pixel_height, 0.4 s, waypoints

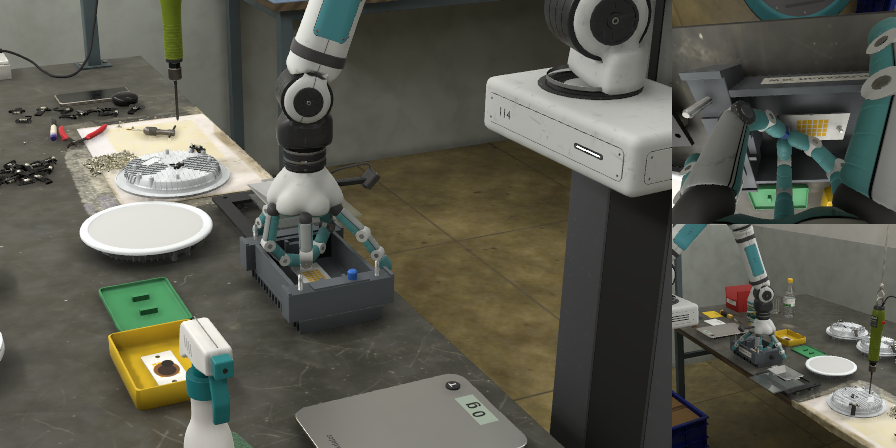R -44 680 1449, 0 100 0, -56 0 -83, 7, tips 0 -11 132, 111 -36 130, 8 10 132, -7 10 132, -111 -36 130. Camera 716, 0 39 92, 100 0 0

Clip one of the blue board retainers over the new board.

R304262037500500499505t500497500i499500500m501502500r499502500l501500500
